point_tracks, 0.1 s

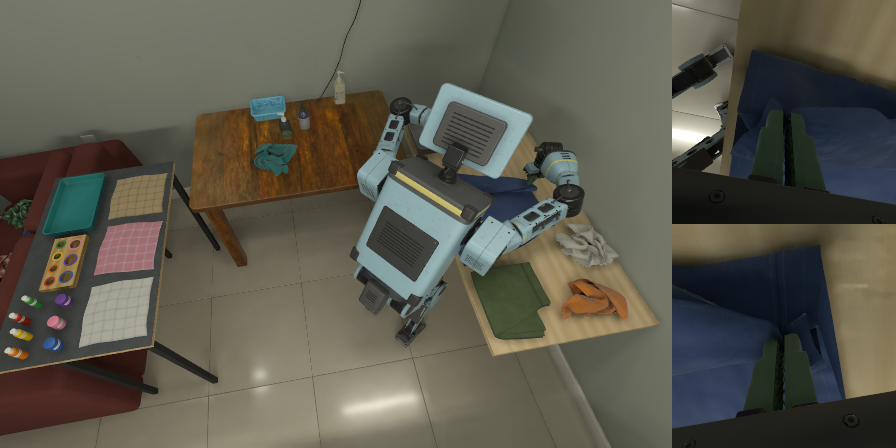R 916 -198 1667, 4 55 84, 99 -15 6, 4. L 542 -250 1622, 4 54 84, 98 -16 6, 4. Base. Camera 2207, -4 -55 -83
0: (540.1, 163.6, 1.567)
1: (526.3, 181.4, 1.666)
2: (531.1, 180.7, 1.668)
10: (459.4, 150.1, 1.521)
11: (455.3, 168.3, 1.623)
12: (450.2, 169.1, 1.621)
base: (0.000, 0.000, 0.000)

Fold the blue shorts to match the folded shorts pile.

0: (540.2, 163.6, 1.566)
1: (526.2, 181.5, 1.666)
2: (531.3, 180.7, 1.667)
10: (459.5, 150.1, 1.521)
11: (454.9, 168.4, 1.622)
12: (450.7, 169.1, 1.621)
base: (-0.023, -0.032, 0.000)
